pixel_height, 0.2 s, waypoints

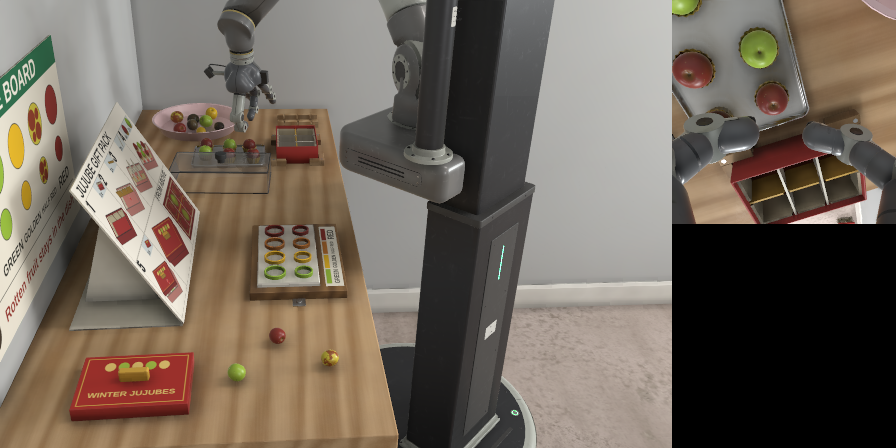R -219 653 1765, 3 99 14, 23 -14 96, 31, tips 0 -31 159, 30 124 157, 0 24 160, -30 123 158. Base. Camera 738, 1 47 88, 100 -2 0

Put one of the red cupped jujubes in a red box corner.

R247122086500500500501t500502499i500502498m500503500r500501499 B500500500
